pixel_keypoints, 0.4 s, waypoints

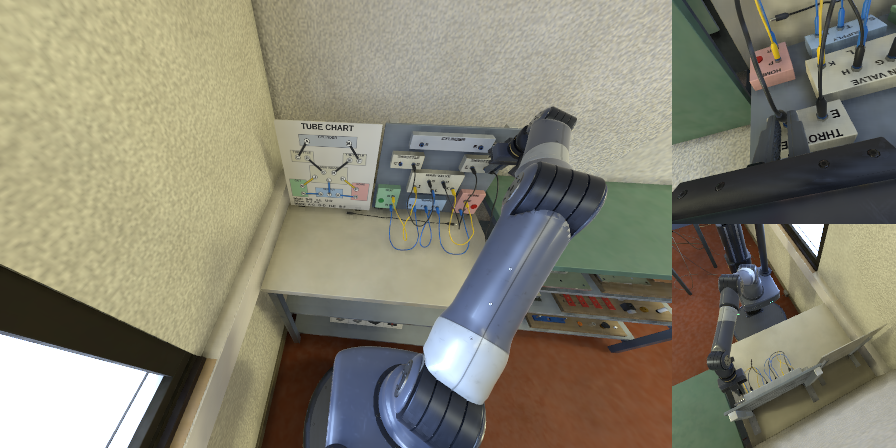R 525 -185 755, 5 22 97, -100 -7 6, 11. Camera 1486, 0 -66 -75

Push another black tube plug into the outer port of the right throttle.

R690394468664423474658423473
